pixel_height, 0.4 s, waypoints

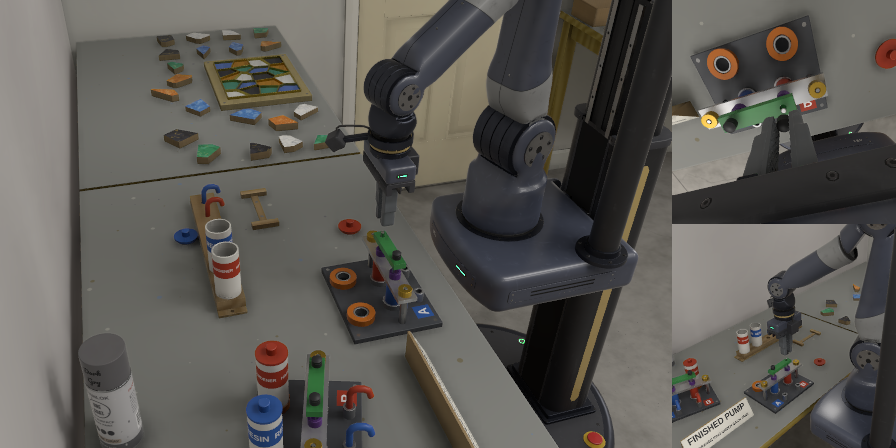R 93 656 968, 0 100 1, -29 -1 96, 13. Base. Camera 808, 1 57 82, 100 -2 0

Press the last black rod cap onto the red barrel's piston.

R383213152500500500494 B500500500
